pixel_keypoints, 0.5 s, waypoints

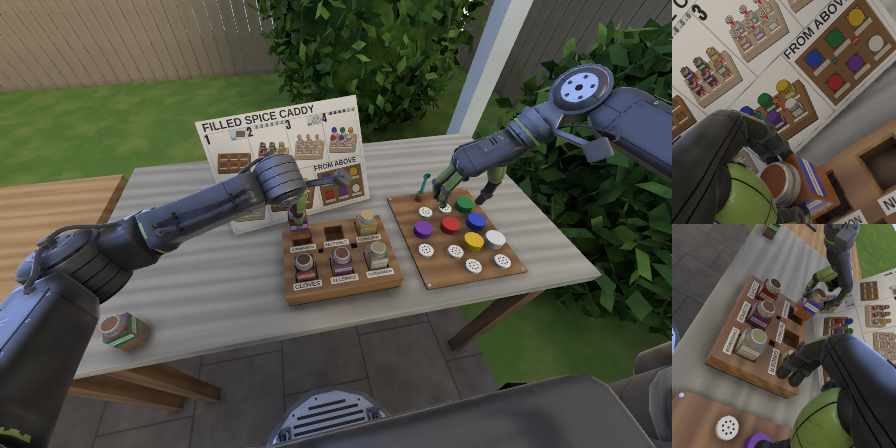R 250 -49 512, 0 65 76, -100 1 -1, 61, tips 15 9 125, 23 84 126, 6 85 125, -10 41 66, -22 39 60. L -90 -21 606, 0 65 76, 18 75 -63, 38, tips 15 -19 124, 24 -72 125, 6 -72 125, -10 -42 56, -22 -42 51. Base. Head -11 50. Camera 572, 0 -64 -77

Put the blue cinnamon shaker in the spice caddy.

R650383500t500500500l500500500 L458435523464503526462483510t502469491i498516496m500516495r500500500l501501501 B500500500 E501500
